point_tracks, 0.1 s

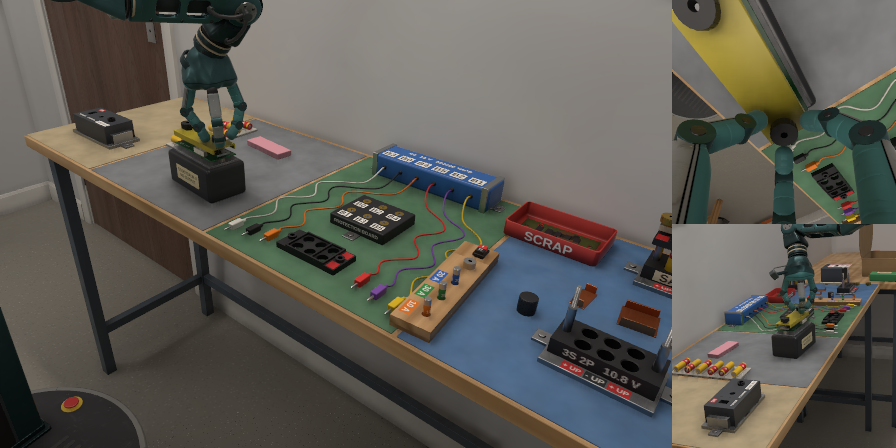R -217 -163 984, 4 88 48, 96 10 -25, 35, tips 0 -26 152, 23 13 152, -22 13 152. Base. Camera 1272, 2 -87 -49
0: (207.6, 68.3, 0.926)
1: (203.9, 133.6, 0.991)
2: (231.1, 135.3, 0.977)
3: (0.000, -0.026, 0.152)
4: (0.023, 0.013, 0.152)
5: (-0.022, 0.013, 0.152)
base: (0.000, 0.000, 0.000)

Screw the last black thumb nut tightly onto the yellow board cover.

0: (207.6, 68.1, 0.924)
1: (202.1, 135.7, 0.978)
2: (232.6, 132.2, 0.989)
